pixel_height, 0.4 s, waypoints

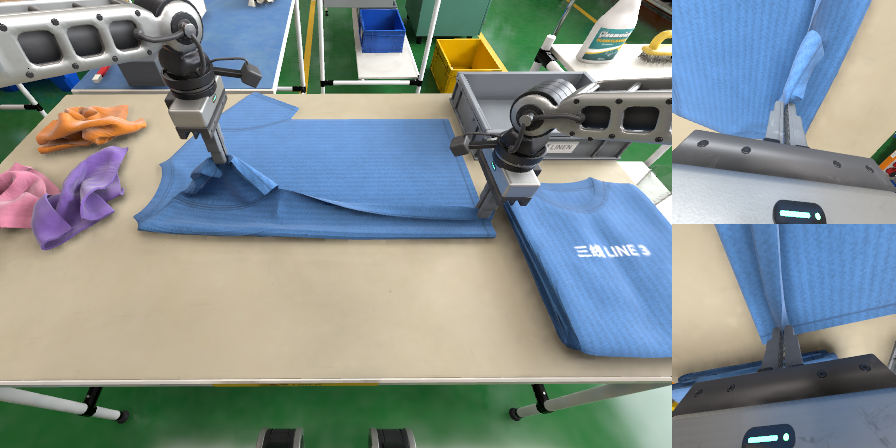R 276 443 371, 0 100 0, 0 0 100, 4. L -207 362 431, 0 100 -1, 0 -1 -100, 4. Base. Head 0 53. Camera 485, 0 80 60, 100 0 0

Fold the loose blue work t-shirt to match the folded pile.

R482209038499499500496 L228159082500500500502 B499500500
